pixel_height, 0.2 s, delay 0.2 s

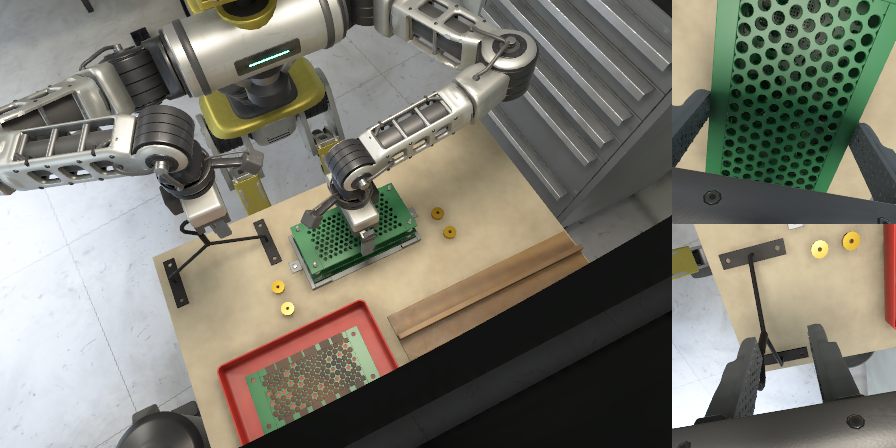R -214 621 308, 1 100 1, 42 0 -91, 36. L -8 782 369, 0 100 0, -42 0 91, 105. Base. Camera 850, -5 90 43, 100 5 0

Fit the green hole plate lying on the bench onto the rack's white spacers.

R183211224499500501500 L352224068500500500490 B500500500
